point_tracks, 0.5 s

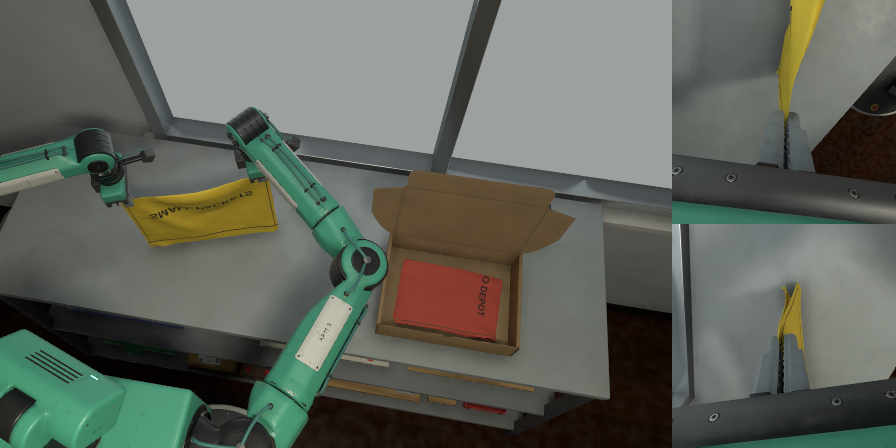R -181 -116 1390, 1 39 92, 21 90 -39, 2. L -491 -55 1359, 0 45 90, 21 88 -44, 2. Base. Camera 1457, 0 -45 -89
0: (253.1, 149.4, 1.280)
1: (259.3, 170.8, 1.395)
2: (260.8, 178.9, 1.386)
10: (109.2, 173.0, 1.252)
11: (127.4, 203.7, 1.354)
12: (126.9, 195.5, 1.364)
base: (0.000, 0.000, 0.000)

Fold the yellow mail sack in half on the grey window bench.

0: (213.4, 131.0, 1.295)
1: (222.0, 151.3, 1.411)
2: (226.7, 157.1, 1.406)
10: (90.6, 198.5, 1.213)
11: (112.7, 227.7, 1.316)
12: (108.0, 220.8, 1.324)
